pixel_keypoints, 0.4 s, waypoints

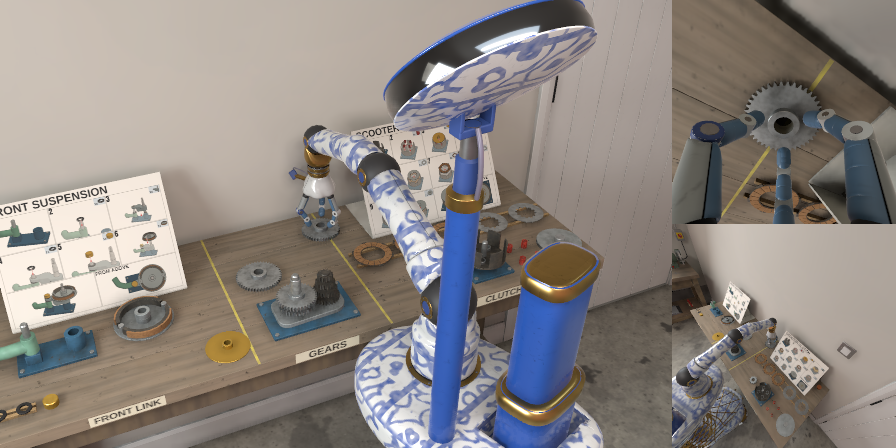R -45 -15 2027, 1 82 57, 91 -24 33, 52, tips 0 -34 147, 29 17 146, -30 17 147. Base. Camera 1162, -2 -83 -56

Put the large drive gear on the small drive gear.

R482444505474502506493495504t500508500i495497501m506497500
